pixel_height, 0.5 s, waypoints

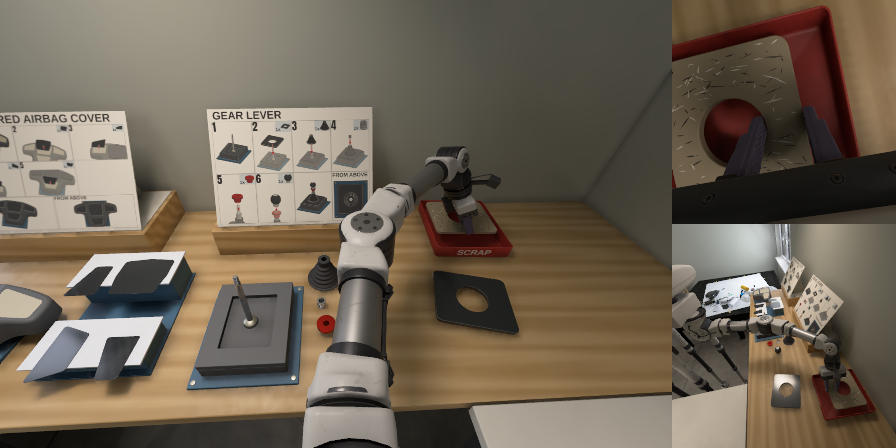R 377 512 620, 43 90 -1, -1 -1 -100, 39. Base. Camera 576, 0 63 77, 100 0 0

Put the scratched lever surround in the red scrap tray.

R461233029500501500491 B500500500
